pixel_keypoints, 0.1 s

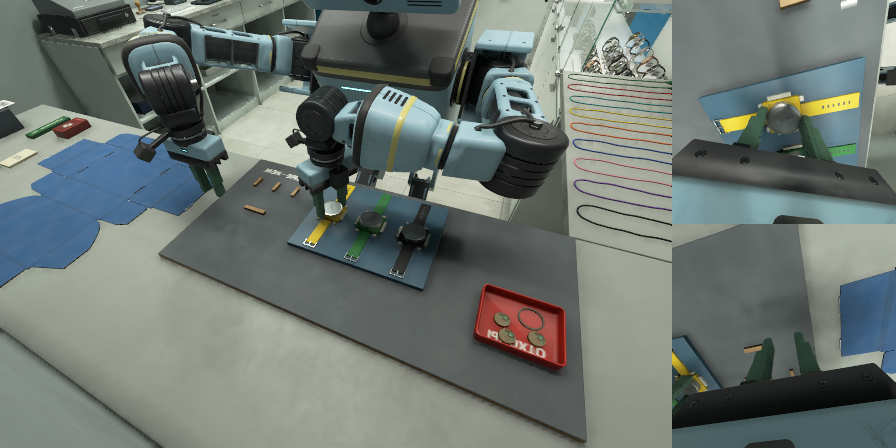R -264 -78 663, 6 70 71, -89 -28 35, 29. L -10 -39 664, 6 70 71, 79 -47 40, 46. Base. Camera 493, -5 -70 -71

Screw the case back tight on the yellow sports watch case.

R355370500 L490401500507468484482475515 B500500500
